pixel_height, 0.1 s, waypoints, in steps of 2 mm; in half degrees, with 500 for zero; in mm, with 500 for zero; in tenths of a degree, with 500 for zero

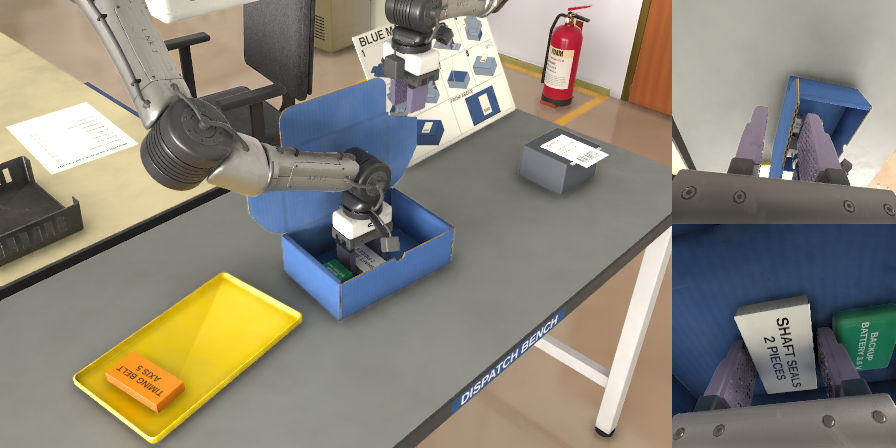R 33 808 1036, 0 100 0, -81 0 -59, 57. L 121 586 1209, -1 100 2, 60 2 -80, 30. Base. Camera 1648, -1 58 81, 100 2 0

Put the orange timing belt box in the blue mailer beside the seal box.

R361237440500499499500 L408099531500500500500 B499500500
